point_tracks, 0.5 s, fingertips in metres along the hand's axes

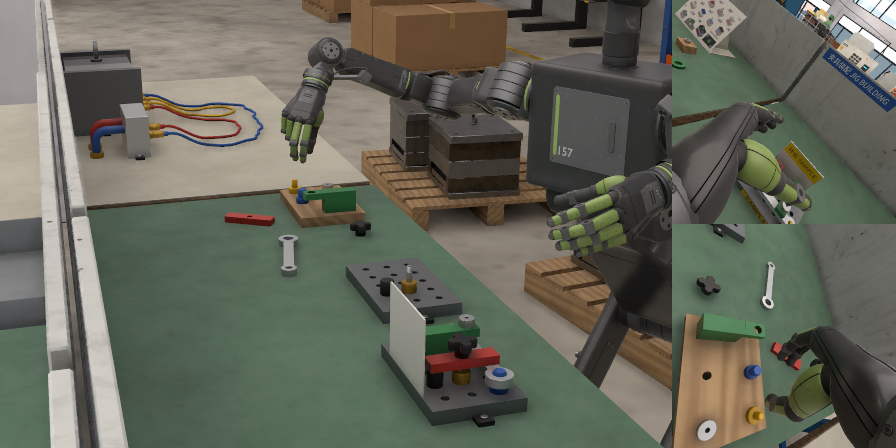R -68 -156 2225, -13 92 37, -32 31 -89, 47, tips 15 16 124, 24 78 125, 6 78 125, -10 40 66, -22 39 60. L 306 -16 1398, -91 23 34, 26 -31 91, 96, tips 15 12 123, 21 -106 124, 4 -106 125, -13 -107 122, -28 -104 102. Base. Camera 710, -1 -94 -33
0: (310.5, 97.9, 2.181)
1: (309.1, 147.2, 2.255)
2: (298.2, 155.0, 2.195)
3 thumb: (0.015, 0.016, 0.124)
4 index: (0.024, 0.078, 0.125)
5 middle: (0.006, 0.078, 0.125)
6 ring: (-0.010, 0.040, 0.066)
7 little: (-0.022, 0.039, 0.060)
10: (648.0, 190.2, 1.357)
11: (561.5, 199.1, 1.451)
12: (556.0, 224.5, 1.345)
13 thumb: (0.015, 0.012, 0.123)
14 index: (0.021, -0.106, 0.124)
15 middle: (0.004, -0.106, 0.125)
16 ring: (-0.013, -0.107, 0.122)
17 little: (-0.028, -0.104, 0.102)
base: (0.000, 0.000, 0.000)

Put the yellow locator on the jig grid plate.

0: (295.9, 103.9, 2.225)
1: (301.3, 153.0, 2.297)
2: (290.1, 161.1, 2.236)
3 thumb: (0.015, 0.015, 0.124)
4 index: (0.024, 0.079, 0.125)
5 middle: (0.006, 0.079, 0.125)
7 little: (-0.021, 0.039, 0.060)
10: (647.7, 190.2, 1.357)
11: (561.2, 199.1, 1.451)
12: (555.6, 224.5, 1.345)
